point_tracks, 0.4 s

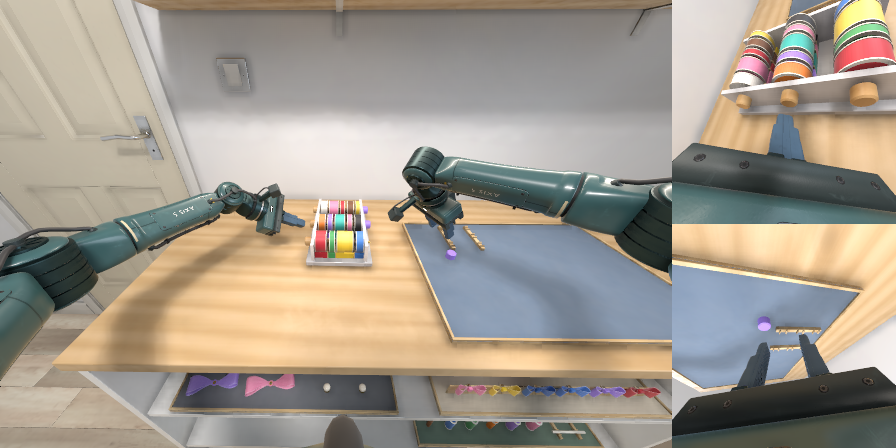R 263 10 562, 48 55 69, -42 -54 72, 42. L -106 -2 662, 72 28 63, -2 92 -39, 0. Base. Head 1 33. Camera 1189, 0 -84 -55
0: (431.1, 196.9, 0.479)
1: (449.6, 234.0, 0.539)
2: (430.7, 220.2, 0.584)
10: (261.3, 209.2, 0.587)
11: (298.8, 225.3, 0.658)
12: (299.4, 219.1, 0.666)
base: (0.000, 0.000, 0.000)
head: (0.026, 0.580)

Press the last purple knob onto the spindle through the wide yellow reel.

0: (434.1, 217.8, 0.479)
1: (462.3, 242.9, 0.536)
2: (441.1, 229.6, 0.581)
10: (261.4, 209.2, 0.587)
11: (298.9, 225.5, 0.658)
12: (299.4, 219.1, 0.666)
base: (0.000, 0.000, -0.001)
